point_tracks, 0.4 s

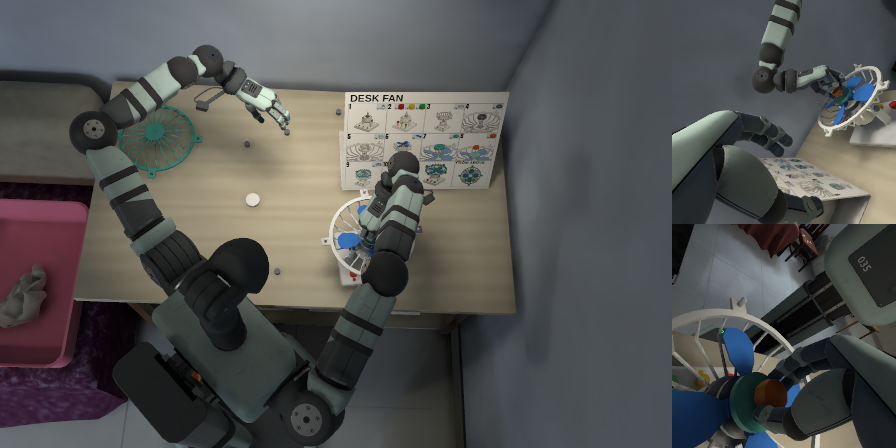R 91 17 1493, -5 39 92, -63 71 -33, 22, tips 13 20 105, 20 55 106, 5 55 105, -9 37 47. L -150 -241 1449, 31 48 82, -86 -23 46, 53, tips 12 -6 104, 20 -72 105, 5 -72 105, -8 -34 55. Base. Camera 1580, 5 -36 -93
0: (377.9, 209.9, 1.382)
1: (377.6, 223.9, 1.500)
2: (367.0, 236.3, 1.486)
3: (0.013, 0.020, 0.105)
4: (0.020, 0.055, 0.106)
5: (0.005, 0.055, 0.105)
6: (-0.009, 0.037, 0.047)
10: (249.5, 87.0, 1.351)
11: (258.9, 118.3, 1.466)
12: (284.1, 123.0, 1.432)
13: (0.012, -0.006, 0.104)
14: (0.020, -0.072, 0.105)
15: (0.005, -0.072, 0.105)
16: (-0.008, -0.034, 0.055)
base: (0.000, 0.000, 0.000)

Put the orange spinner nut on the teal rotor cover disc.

0: (377.3, 211.2, 1.389)
1: (375.1, 227.3, 1.504)
2: (368.4, 235.2, 1.495)
3: (0.014, 0.034, 0.102)
4: (0.019, 0.048, 0.104)
5: (0.005, 0.049, 0.103)
6: (-0.009, 0.036, 0.047)
10: (249.6, 87.0, 1.351)
11: (258.9, 118.4, 1.466)
12: (284.0, 123.0, 1.432)
13: (0.012, -0.007, 0.104)
14: (0.020, -0.073, 0.105)
16: (-0.008, -0.034, 0.056)
